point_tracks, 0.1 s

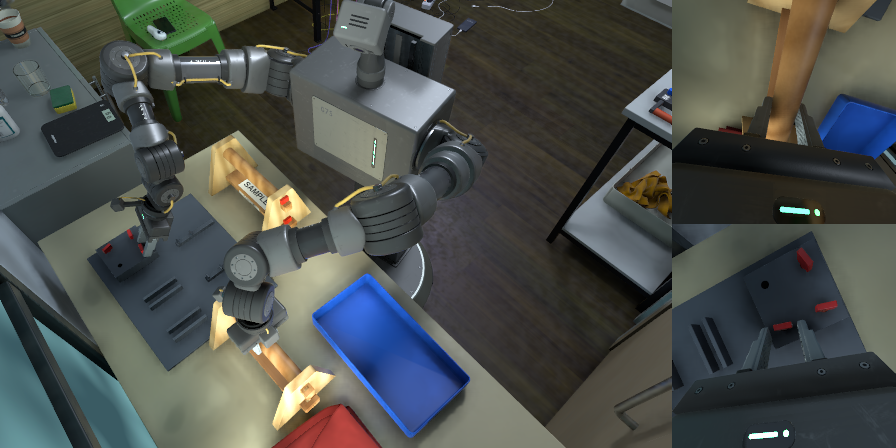R -487 54 1209, -43 69 58, -49 -72 49, 38. L -150 247 995, 1 56 83, 73 -57 38, 32. Base. Camera 1880, 0 -56 -83
0: (153.7, 211.1, 1.139)
1: (147.4, 252.7, 1.195)
2: (140.7, 235.9, 1.223)
10: (255.4, 318.2, 0.896)
11: (273.4, 332.6, 1.005)
12: (253.8, 349.0, 0.985)
base: (0.000, 0.000, 0.000)

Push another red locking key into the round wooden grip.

0: (153.7, 211.1, 1.139)
1: (145.2, 247.2, 1.204)
2: (142.8, 241.2, 1.214)
10: (255.4, 318.5, 0.897)
11: (271.7, 334.3, 1.004)
12: (255.6, 347.8, 0.988)
